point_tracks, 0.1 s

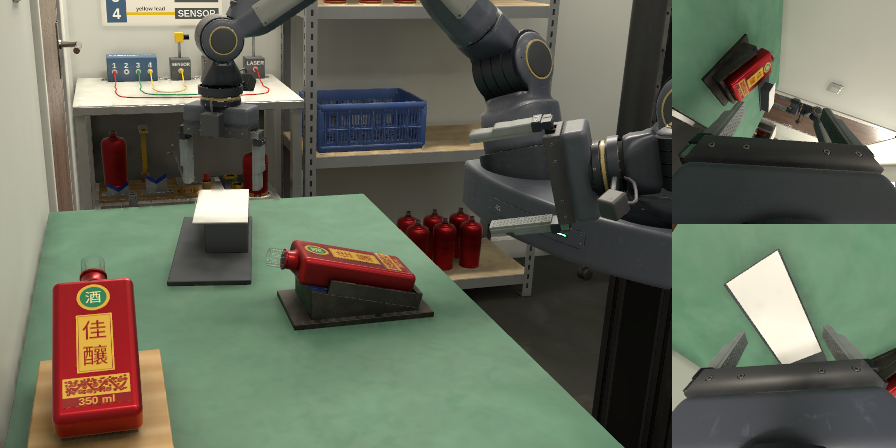R -183 -73 1355, -2 95 32, 96 11 -27, 110. L 187 -50 1010, -91 10 40, -27 -88 -38, 110. Base. Camera 1291, 2 -95 -32
0: (219.9, 103.9, 1.317)
1: (185.3, 173.9, 1.373)
2: (259.2, 181.6, 1.337)
10: (592.9, 168.2, 0.962)
11: (478.9, 131.2, 0.985)
12: (500.3, 228.7, 1.035)
base: (0.000, 0.000, 0.000)

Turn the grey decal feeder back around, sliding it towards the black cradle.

0: (227.6, 73.6, 1.305)
1: (193.9, 144.8, 1.366)
2: (265.8, 153.2, 1.321)
10: (593.1, 168.0, 0.962)
11: (479.1, 131.0, 0.985)
12: (500.5, 228.6, 1.035)
